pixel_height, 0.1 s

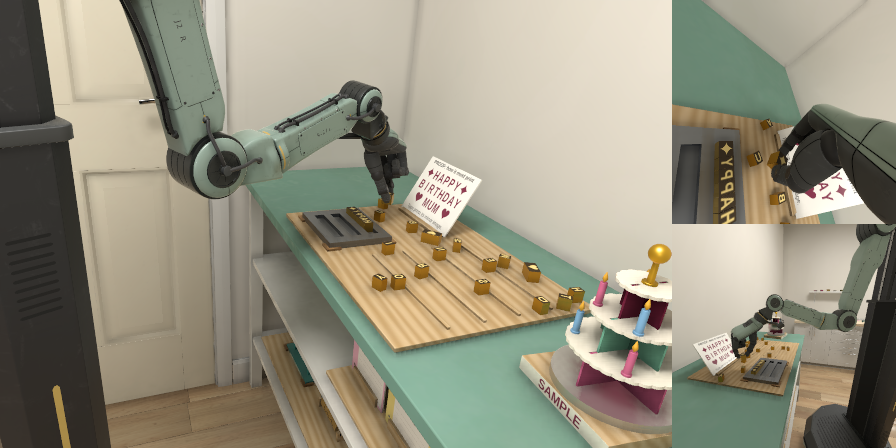R 144 364 1108, 27 96 -4, 34 -6 94, 7, tips 20 38 148, 22 74 150, 8 53 80, -13 49 71. Base. Camera 452, 2 38 93, 100 -6 0

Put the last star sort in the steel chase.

R383194089502529499493t501509498i501490497m500500498r500501497 B500500500
